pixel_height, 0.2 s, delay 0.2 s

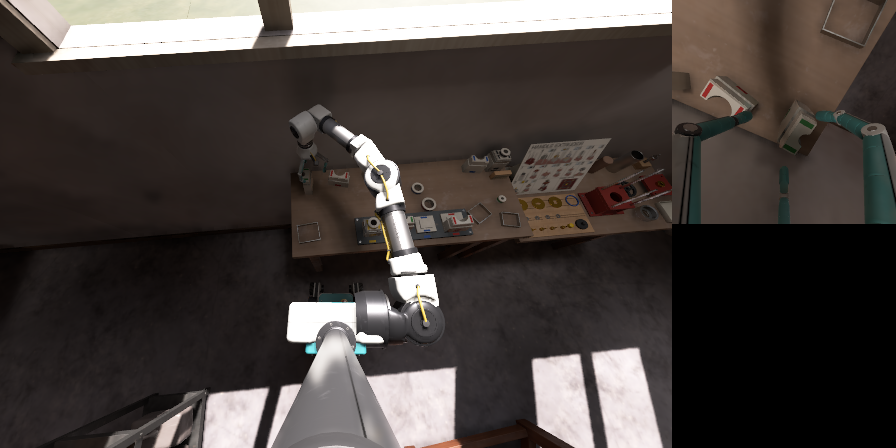R -119 904 618, 0 100 6, -100 0 0, 109, tips 0 -61 199, 53 30 200, -52 30 199. Base. Camera 1060, 0 93 36, 100 0 0

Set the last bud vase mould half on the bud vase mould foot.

R310171150500500500499t500500500i500500500m500500500 B500500500
